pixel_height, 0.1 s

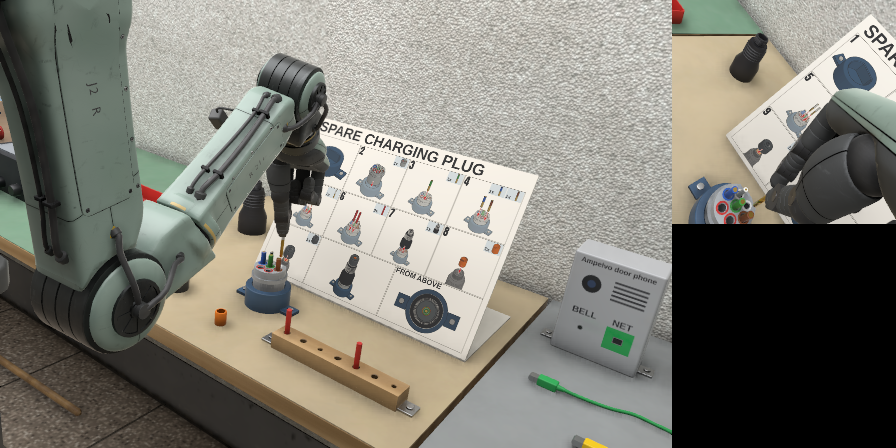R -37 362 921, 0 100 0, 18 0 98, 0, tips 19 46 149, 22 65 151, 8 54 77, -13 51 68. Camera 504, 4 36 93, 99 -12 0

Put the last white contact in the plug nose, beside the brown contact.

R283222141500500500500t501509497i501491497m500499500r500499501
